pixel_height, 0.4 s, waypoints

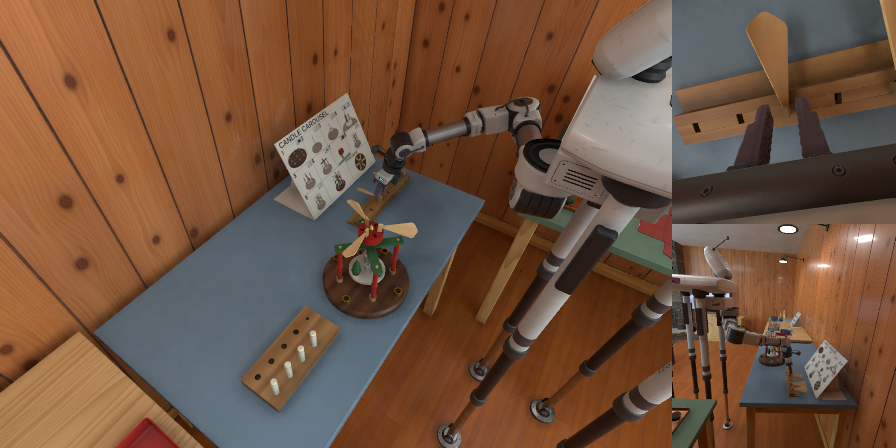R 161 919 1055, -21 97 14, 58 1 82, 24. Base. Camera 990, 0 72 70, 100 0 0

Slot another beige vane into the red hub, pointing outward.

R379193058500500500476 B500500500
